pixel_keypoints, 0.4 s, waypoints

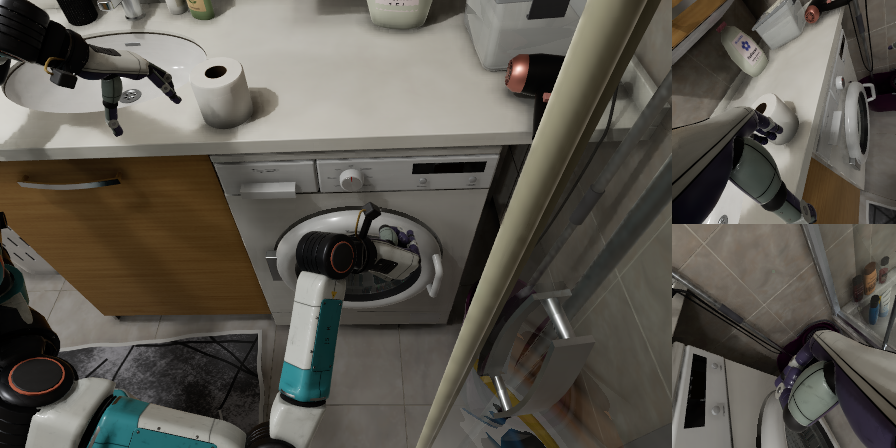R 136 20 837, 32 -44 83, 77 64 4, 0, tips 22 45 80, 18 50 119, 6 36 87, -9 32 78, -20 32 71. L -327 -193 767, 6 61 79, -72 58 -39, 93, tips 15 10 122, 21 -103 119, 4 -105 123, -13 -106 119, -28 -102 98. Camera 1457, -6 -61 -79

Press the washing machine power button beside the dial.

R572507576581470572587481572t500500500i500500500m500500500r500500500l500500501 L280237499
